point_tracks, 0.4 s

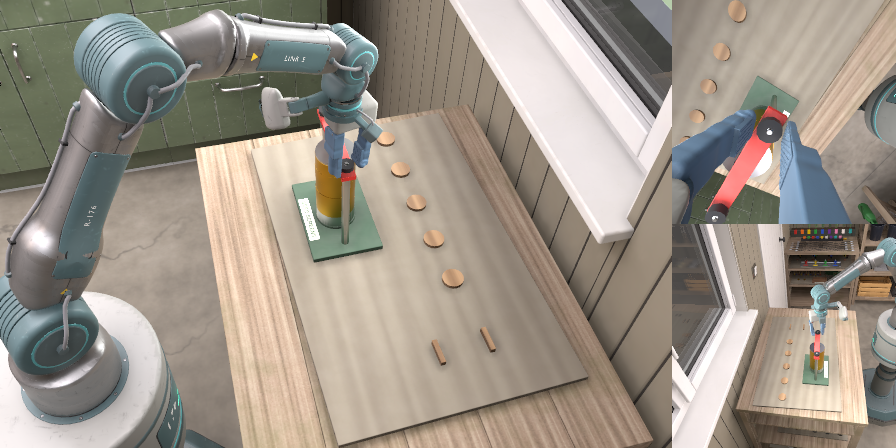R 3 -105 1300, -6 66 75, -87 33 -36, 36. Base. Camera 1182, 0 -64 -77
0: (340.8, 115.8, 1.211)
1: (349.8, 161.6, 1.310)
2: (323.3, 170.7, 1.290)
base: (0.000, 0.000, 0.000)

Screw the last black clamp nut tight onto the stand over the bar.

0: (342.8, 117.0, 1.209)
1: (344.9, 163.2, 1.307)
2: (336.2, 174.1, 1.286)
